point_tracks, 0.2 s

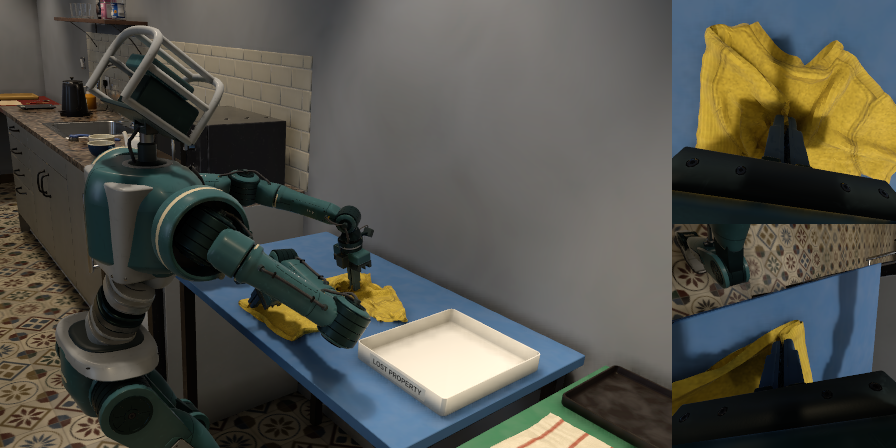R -215 204 1546, -43 55 72, -44 -82 36, 3. L 54 174 1683, 10 90 43, 61 29 -74, 3. Base. Camera 1507, 5 -95 -31
0: (269.2, 279.0, 1.461)
1: (254.7, 304.8, 1.542)
2: (251.3, 297.3, 1.551)
10: (350.1, 247.1, 1.631)
11: (356.5, 285.6, 1.674)
12: (351.4, 282.7, 1.691)
base: (0.000, 0.000, 0.000)

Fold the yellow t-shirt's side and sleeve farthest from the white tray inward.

0: (269.2, 279.1, 1.461)
1: (254.7, 305.1, 1.543)
2: (251.0, 296.8, 1.552)
10: (350.2, 247.2, 1.631)
11: (356.8, 285.8, 1.674)
12: (351.3, 282.6, 1.692)
